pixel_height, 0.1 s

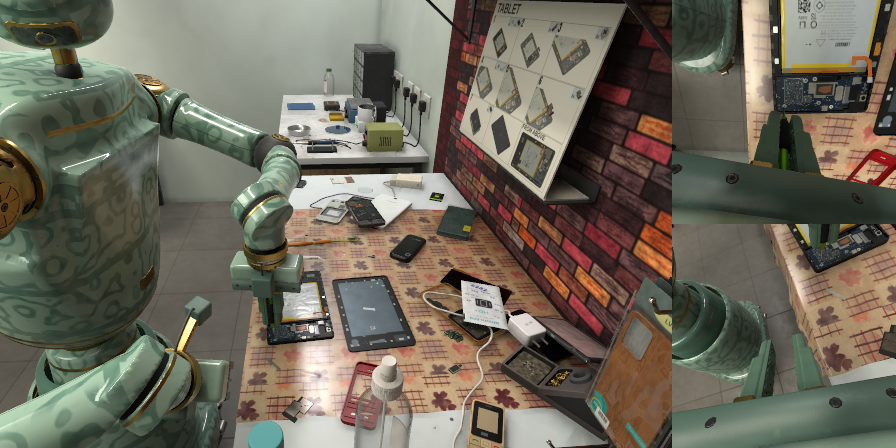R -183 492 426, 2 73 68, 100 1 -4, 20. L -105 495 560, 1 100 1, 100 -1 -8, 10. Base. Camera 553, 1 48 88, 100 -1 0

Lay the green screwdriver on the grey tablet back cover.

R205375062 L272315060499449500490 B500500500
